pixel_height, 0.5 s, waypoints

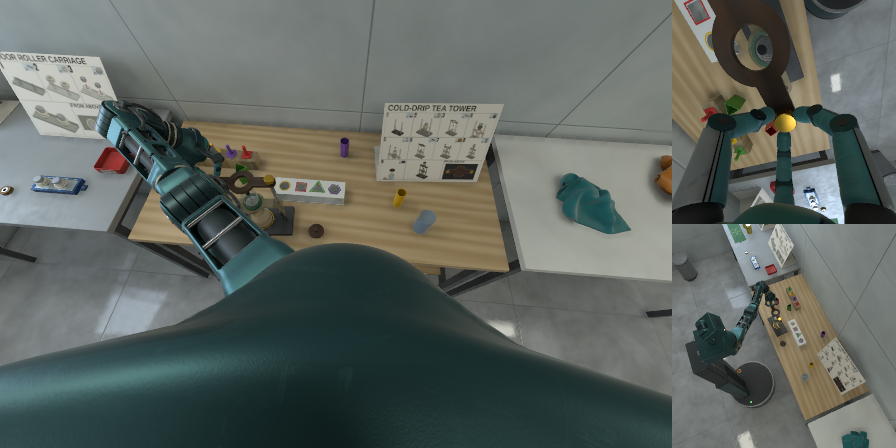R -363 589 430, 0 100 0, -80 0 -60, 27, tips 0 -22 152, 19 11 152, -19 11 152. Base. Camera 883, 0 90 43, 100 0 0

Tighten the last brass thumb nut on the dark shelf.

R208176293500394500509t500495500i504502500m496502500 B500500500
